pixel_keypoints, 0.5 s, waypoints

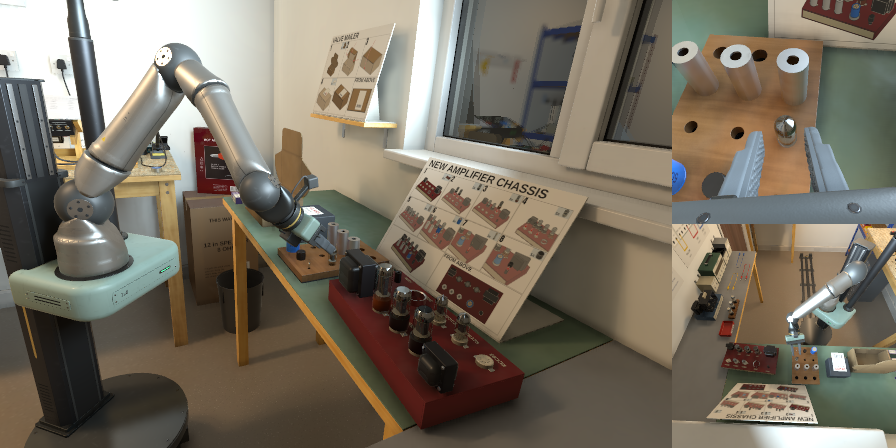R -28 51 872, 53 51 68, 63 29 -72, 33. Base. Camera 411, 6 -94 -33

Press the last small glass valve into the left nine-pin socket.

R459493504482527504496538505 B500500500
